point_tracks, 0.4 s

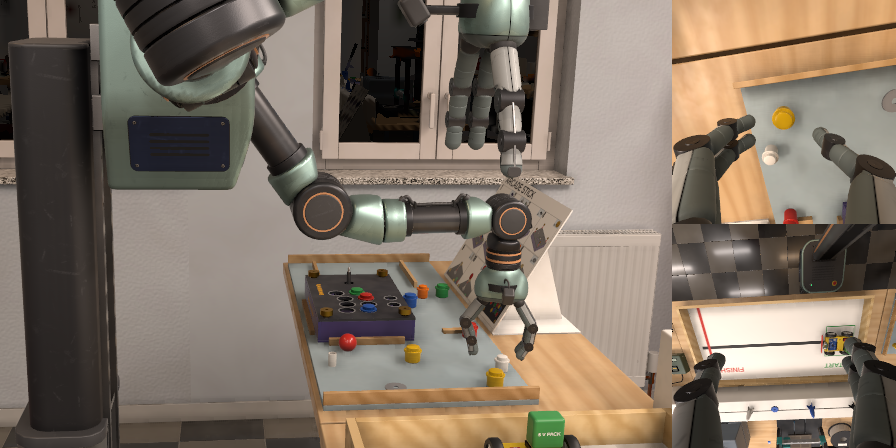R 134 -70 802, -3 97 23, -12 -23 97, 126, tips 0 -75 146, 12 74 147, -12 74 147. L 281 215 1570, -2 97 23, -100 -4 7, 63, tips 0 41 146, 12 -39 147, -12 -39 146. Base. Camera 649, 2 -97 -23
0: (494.3, 5.6, 0.775)
1: (510.3, 157.7, 0.732)
2: (464.2, 133.0, 0.873)
3: (0.000, -0.075, 0.146)
4: (0.012, 0.074, 0.147)
5: (-0.012, 0.074, 0.147)
10: (500.6, 280.7, 1.543)
11: (472.1, 345.5, 1.573)
12: (520.1, 347.9, 1.567)
13: (0.000, 0.041, 0.146)
14: (0.012, -0.039, 0.147)
15: (-0.012, -0.039, 0.146)
base: (0.000, 0.000, 0.000)

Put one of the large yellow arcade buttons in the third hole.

10: (498.1, 296.5, 1.551)
11: (476.9, 361.0, 1.581)
12: (510.2, 362.7, 1.577)
13: (0.000, 0.027, 0.146)
14: (0.012, -0.026, 0.147)
15: (-0.012, -0.026, 0.146)
